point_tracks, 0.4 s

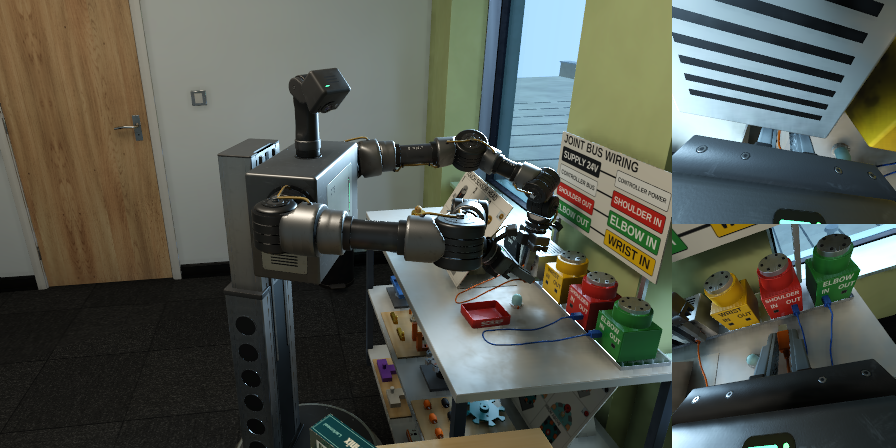R 498 136 1343, 83 49 26, 6 38 -92, 16. L 598 132 1625, -12 93 36, 12 37 -92, 16. Base. Camera 1601, -2 -93 -38
0: (491.3, 253.3, 1.313)
1: (523.3, 272.0, 1.360)
2: (528.8, 278.5, 1.327)
10: (534.1, 229.8, 1.581)
11: (527.0, 267.4, 1.608)
12: (521.8, 262.3, 1.641)
base: (0.000, 0.000, 0.000)

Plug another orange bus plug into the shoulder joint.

0: (493.5, 257.2, 1.320)
1: (527.1, 276.4, 1.359)
2: (530.2, 280.0, 1.341)
10: (533.9, 229.3, 1.580)
11: (528.0, 268.2, 1.599)
12: (520.4, 260.7, 1.648)
base: (0.000, 0.000, 0.001)
